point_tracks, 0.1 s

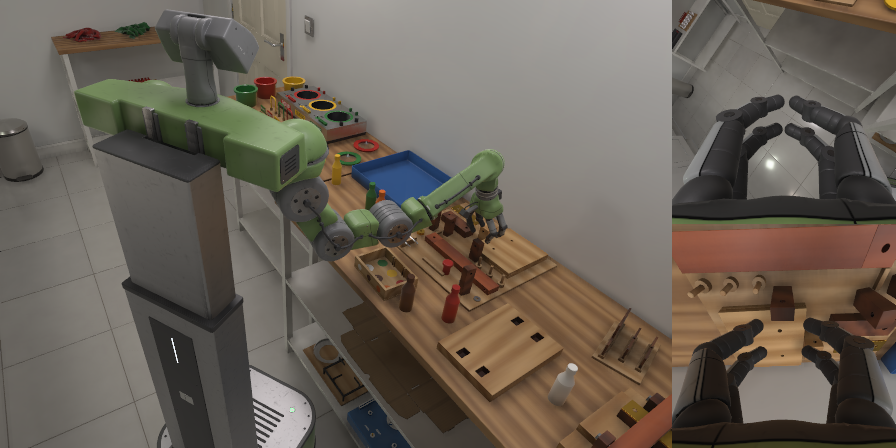R 448 22 1431, 18 71 68, -50 -53 68, 44, tips 18 -30 147, 18 30 147, -18 30 147, -18 -30 147. L -454 -290 1674, -4 15 99, 86 51 -4, 4, tips 18 13 143, 18 -8 145, -18 -9 144, -18 9 144. Base. Camera 961, 4 -80 -59
0: (485.2, 200.7, 1.349)
1: (491.7, 236.0, 1.409)
2: (476.5, 224.7, 1.452)
3: (0.018, -0.030, 0.147)
4: (0.018, 0.030, 0.147)
5: (-0.018, 0.030, 0.147)
6: (-0.018, -0.030, 0.147)
10: (197.6, 129.0, 1.556)
11: (209.0, 142.4, 1.674)
12: (203.2, 138.9, 1.675)
13: (0.018, 0.013, 0.143)
14: (0.018, -0.008, 0.145)
15: (-0.018, -0.009, 0.144)
16: (-0.018, 0.009, 0.144)
base: (0.000, 0.000, 0.000)

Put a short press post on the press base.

0: (483.9, 205.5, 1.357)
1: (490.4, 240.4, 1.417)
2: (475.6, 228.8, 1.461)
4: (0.018, 0.029, 0.147)
5: (-0.018, 0.029, 0.147)
6: (-0.018, -0.029, 0.147)
10: (197.6, 129.0, 1.556)
11: (208.5, 142.1, 1.674)
12: (203.6, 139.2, 1.675)
13: (0.018, -0.022, 0.120)
14: (0.018, 0.036, 0.104)
15: (-0.018, 0.033, 0.104)
16: (-0.018, -0.033, 0.104)
